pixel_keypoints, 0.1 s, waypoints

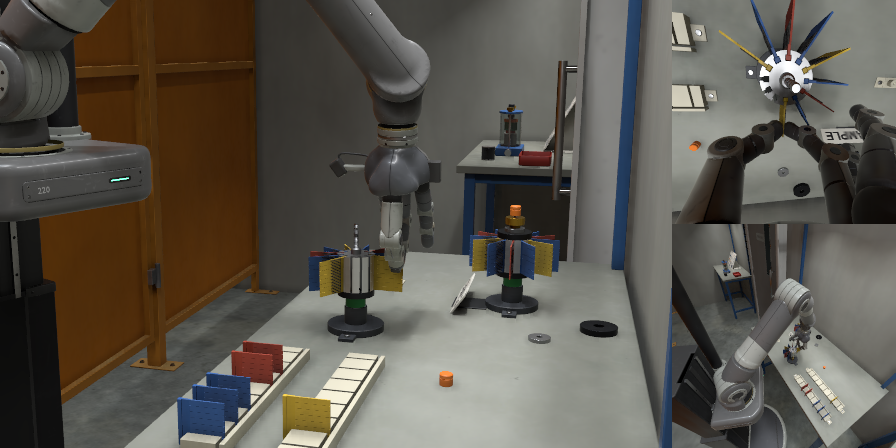R 95 48 1342, 2 95 31, 26 -30 92, 0, tips 0 -12 175, 30 94 176, 0 8 177, -30 95 176. Base. Camera 1296, 0 -98 -20

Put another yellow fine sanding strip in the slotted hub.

R563431512561545511561539511t500516492m500473485r500500500
